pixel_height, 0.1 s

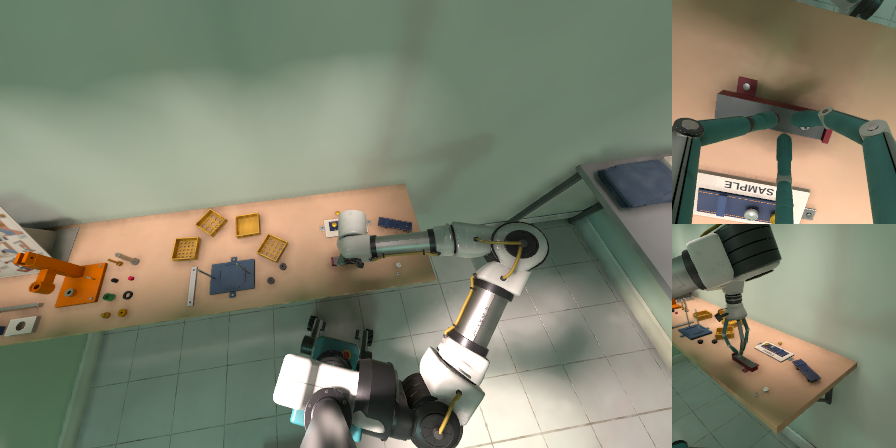R 42 889 282, -1 100 0, -99 -1 15, 16, tips 0 -14 200, 12 7 200, -12 7 200. Base. Camera 955, 0 90 43, 100 0 0

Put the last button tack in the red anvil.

R363260069500486499499i500500500m500500500 B500500500
